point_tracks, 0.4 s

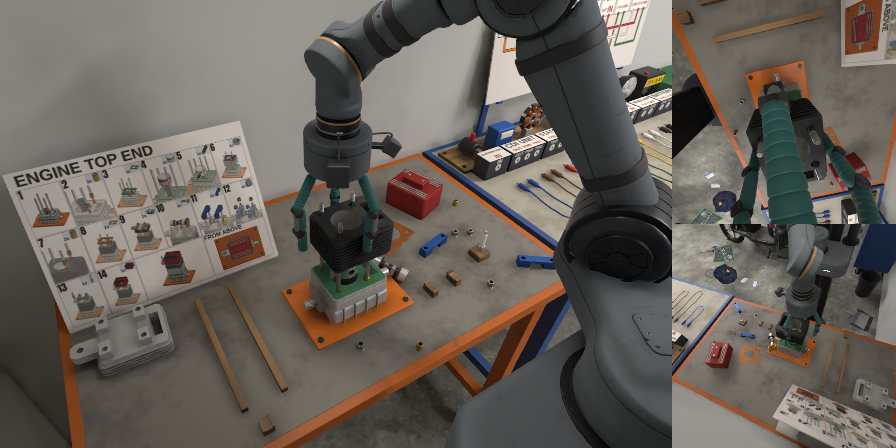R -2 18 746, -3 77 63, -87 -33 36, 107. Base. Camera 684, 2 -76 -65
0: (335.6, 174.8, 0.670)
1: (367.0, 246.5, 0.723)
2: (302.5, 221.7, 0.770)
base: (0.000, 0.000, 0.000)

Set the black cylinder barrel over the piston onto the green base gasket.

0: (334.7, 178.6, 0.671)
1: (364.8, 248.3, 0.726)
2: (305.1, 225.6, 0.770)
